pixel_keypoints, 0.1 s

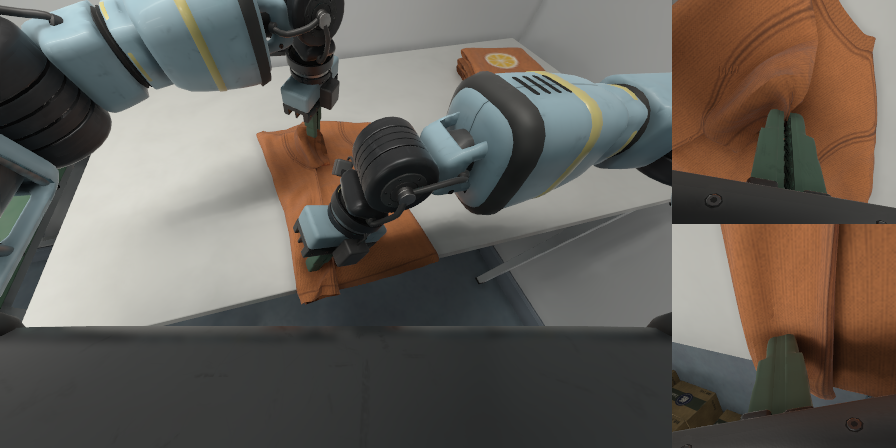R -35 63 367, -44 58 69, 83 -4 56, 0. L -47 -197 467, -6 35 93, 44 -83 34, 3. Base. Head 0 60. Camera 1169, 0 -50 -87

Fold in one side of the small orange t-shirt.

R513492503471559499485555506 L462265461471347473464360468
